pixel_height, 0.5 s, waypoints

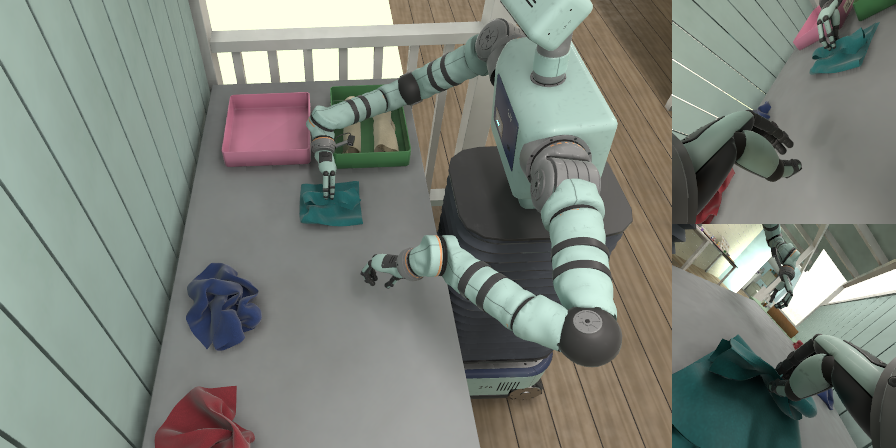R -36 1026 971, 1 87 -49, 2 -49 -87, 2, tips 12 29 105, 18 43 106, 3 43 106. L 79 964 651, -8 100 3, 91 9 -40, 18, tips 13 -24 104, 18 -54 105, 4 -55 105. Base. Camera 1067, -1 76 65, 100 2 0

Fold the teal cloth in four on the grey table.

R329195035499500500498t500502500i500499500m500501500 L380281103500500500501t500500500i500500500m500500500 B500500500
